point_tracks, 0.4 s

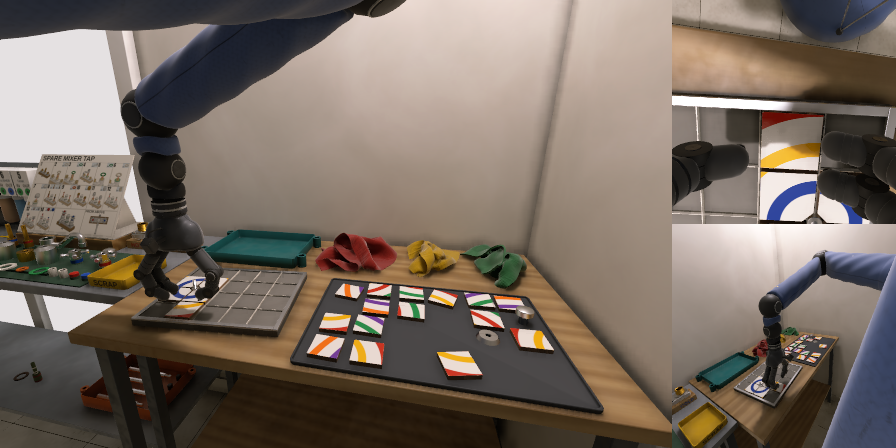R -315 150 655, 1 96 30, -99 -3 14, 51, tips 0 -37 161, 15 36 162, -15 36 162. Base. Camera 390, -1 -96 -29
0: (174.8, 241.1, 0.620)
1: (199.9, 296.1, 0.650)
2: (168.8, 293.9, 0.660)
3: (0.000, -0.037, 0.161)
4: (0.015, 0.036, 0.162)
5: (-0.015, 0.036, 0.162)
base: (0.000, 0.000, 0.000)

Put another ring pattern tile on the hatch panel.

0: (206.5, 233.4, 0.592)
1: (231.2, 291.0, 0.624)
2: (198.0, 289.1, 0.632)
5: (-0.015, 0.037, 0.162)
